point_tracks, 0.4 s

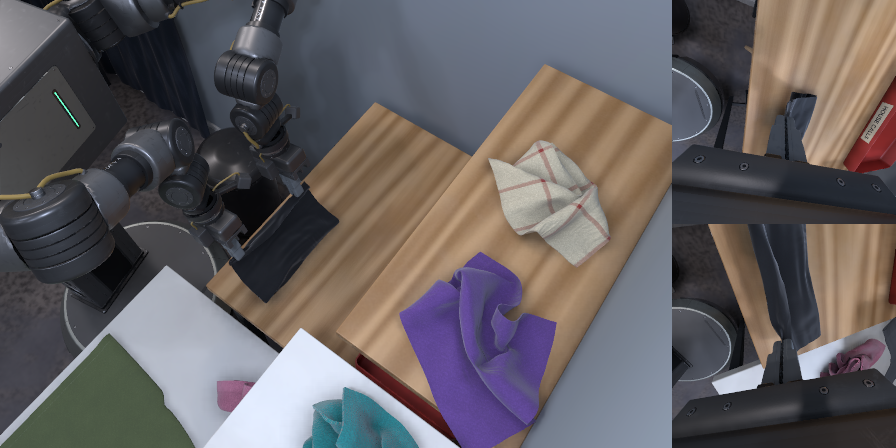R -193 54 1064, 27 61 75, 75 35 -56, 2. L -83 -72 1127, 27 61 74, 74 36 -57, 2. Base. Camera 1842, -3 -47 -88
0: (207.4, 212.2, 0.975)
1: (231.5, 248.6, 1.070)
2: (238.8, 252.9, 1.058)
10: (273.6, 146.2, 1.038)
11: (298.3, 189.7, 1.121)
12: (290.9, 186.3, 1.133)
base: (0.000, 0.000, 0.000)

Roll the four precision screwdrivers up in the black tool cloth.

0: (208.9, 216.4, 0.993)
1: (227.8, 248.7, 1.095)
2: (235.7, 253.8, 1.084)
10: (274.1, 151.8, 1.055)
11: (294.0, 192.1, 1.146)
12: (286.1, 187.8, 1.157)
